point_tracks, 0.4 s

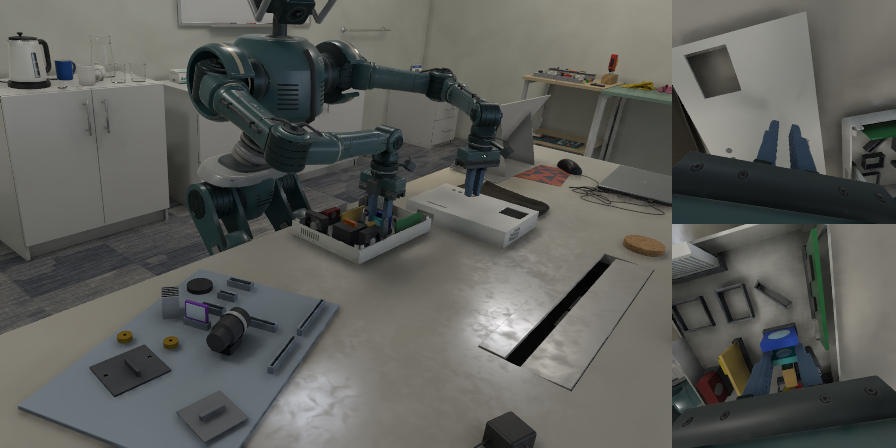R 108 -12 1382, -7 91 40, 74 31 -59, 31. L 369 -88 1471, -6 92 39, -91 11 -39, 16. Base. Camera 578, 7 -92 -40
0: (382.5, 173.5, 1.335)
1: (369.8, 215.4, 1.398)
2: (385.7, 221.6, 1.367)
10: (478.9, 147.3, 1.424)
11: (466.0, 191.0, 1.464)
12: (476.8, 189.9, 1.478)
base: (0.000, 0.000, 0.000)

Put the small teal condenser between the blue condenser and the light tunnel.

0: (382.1, 173.9, 1.334)
1: (367.5, 214.8, 1.402)
2: (388.0, 222.7, 1.363)
10: (479.0, 147.4, 1.424)
11: (466.1, 191.1, 1.464)
12: (476.8, 190.0, 1.478)
